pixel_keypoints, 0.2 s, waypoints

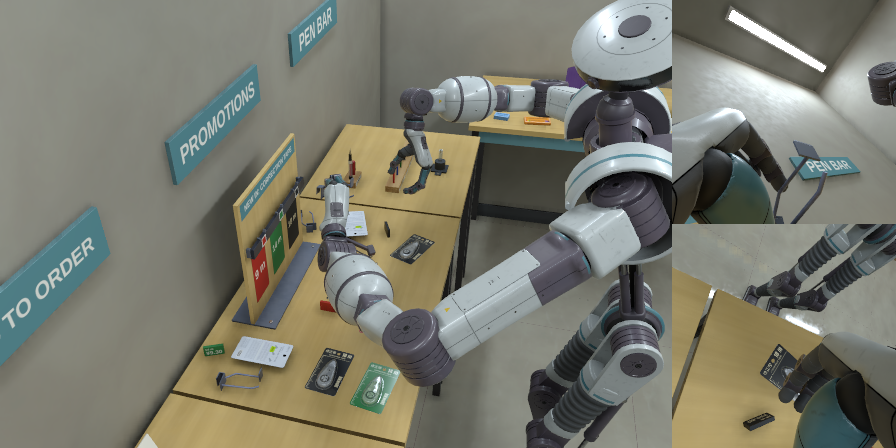R 209 -143 1992, -54 67 51, 62 72 -31, 64, tips 21 16 153, 30 100 155, 6 100 154. L -11 -97 1764, -18 -33 93, -4 94 33, 25, tips 21 -26 153, 23 -85 155, 9 -56 80. Base. Camera 1183, -4 -83 -56

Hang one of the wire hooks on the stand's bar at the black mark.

R587391501556418501573446501i500499500m500500500 L486469516479446509478432509t501492499i501506499m500500500
